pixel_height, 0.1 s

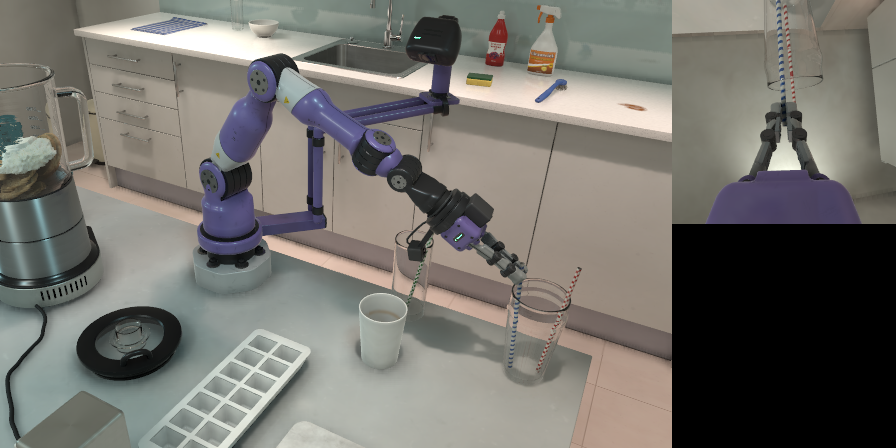R 263 457 685, 77 58 -27, 37 -6 93, 4. Camera 649, 1 49 87, 100 -2 0

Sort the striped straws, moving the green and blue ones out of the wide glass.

R516266198500500500496
